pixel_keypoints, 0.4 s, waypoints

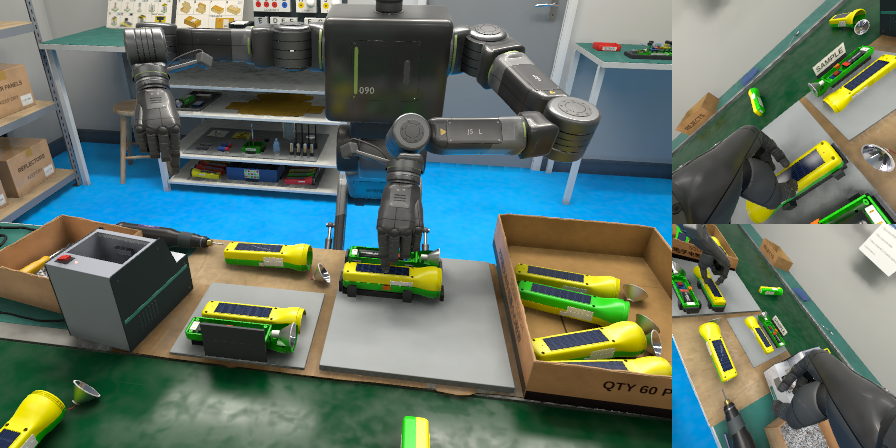R -307 -114 934, -1 87 50, 33 47 -82, 5, tips 15 33 125, 16 61 126, 7 44 74, -10 40 66, -21 39 60. L 91 65 877, -1 87 49, 17 -48 86, 10, tips 15 -28 124, 16 -62 126, 6 -43 74, -10 -41 66, -21 -39 60. Camera 1322, 1 -87 -50

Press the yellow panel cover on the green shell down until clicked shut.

R328316500338407498339412503t500500500i500500500m500500500r500500499l500500500 L550462501546548496546556505t500492500i501510500m500500500r500500499l500500499
